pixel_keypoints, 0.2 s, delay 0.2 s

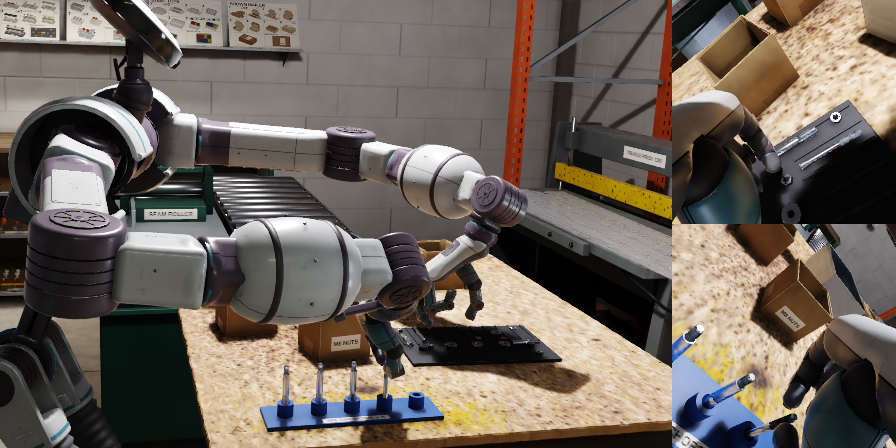R 86 235 1452, 22 90 37, -25 -32 92, 6, tips 24 39 134, 26 77 135, 9 54 91. L 224 185 1755, 13 96 24, 97 -17 15, 41, tips 22 -16 146, 22 -100 148, 9 -55 93. Base. Camera 615, 4 -98 -21

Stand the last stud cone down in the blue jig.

R537611499555713497549700500t500500500i500500500m500500500 L606552500624634500598643500t499500500m500500500 B500500500
